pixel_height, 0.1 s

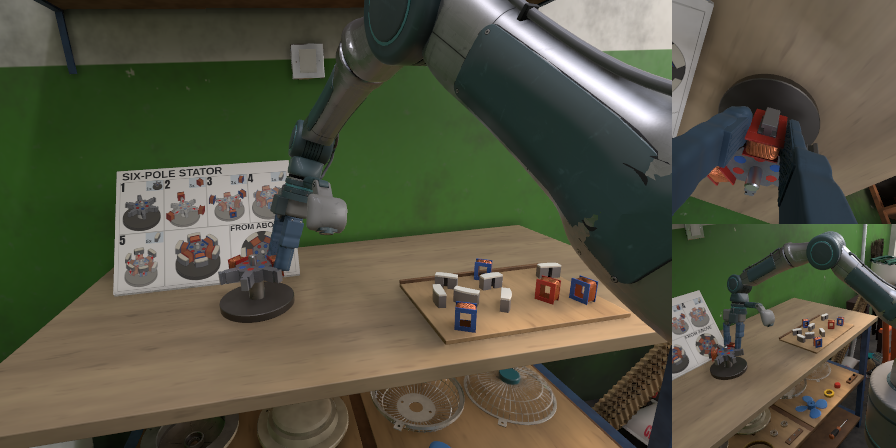R -125 262 669, -30 94 -16, 46 0 -89, 32. Base. Camera 344, -1 27 96, 100 5 0

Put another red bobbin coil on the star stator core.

R280263081500500500510 B500500500
